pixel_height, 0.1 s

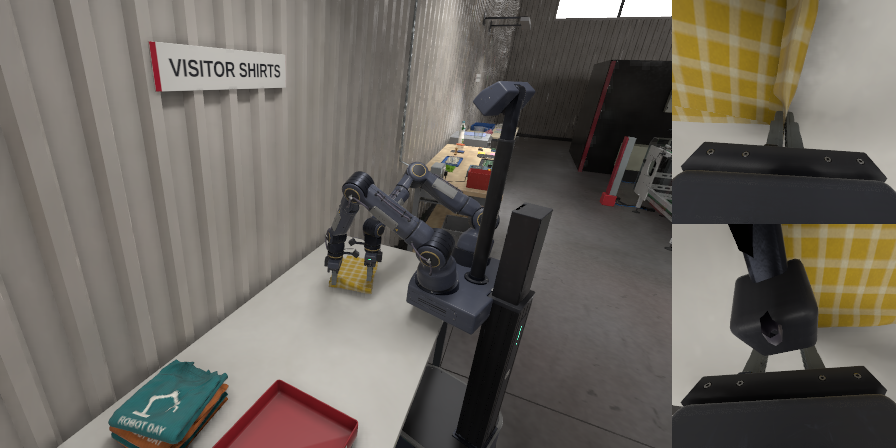R 177 801 1343, 0 100 0, 20 0 98, 42. L 27 852 1367, 0 100 -1, -18 -1 -98, 3. Base. Camera 889, 2 39 92, 100 -4 0

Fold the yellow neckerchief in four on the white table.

R369271098500508500500 L333281036500500500499 B500500500
